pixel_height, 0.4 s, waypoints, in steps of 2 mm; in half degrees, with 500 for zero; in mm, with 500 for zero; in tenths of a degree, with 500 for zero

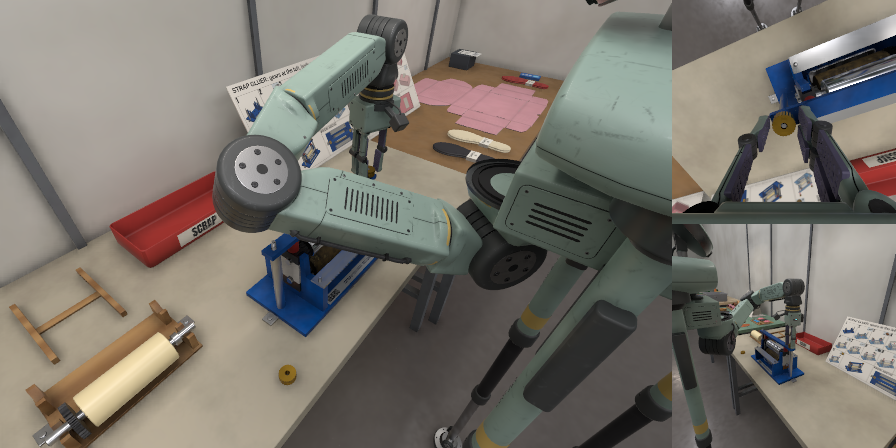R 81 392 655, 0 100 0, -84 0 -54, 36. Base. Camera 1385, 2 65 76, 100 -3 0

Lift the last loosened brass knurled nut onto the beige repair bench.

R368165497500573500484 B500500500
